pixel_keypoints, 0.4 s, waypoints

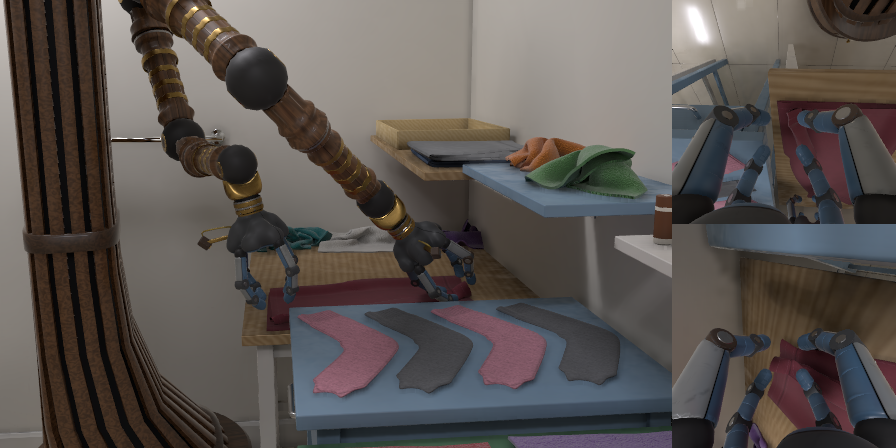R 269 135 1712, 66 67 34, -70 37 61, 60, tips 0 -40 179, 40 0 179, 0 40 179, -40 0 179. L -131 148 1591, 25 95 17, -74 7 67, 63, tips 0 40 179, 40 0 179, 2 -42 179, -40 0 179. Camera 1282, -1 -98 -20

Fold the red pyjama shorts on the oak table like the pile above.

R573524493623566492593585495t500500500i500500500m500500500r500500500 L423505502426587501451586504t500500500i500500500m498502500r500500500
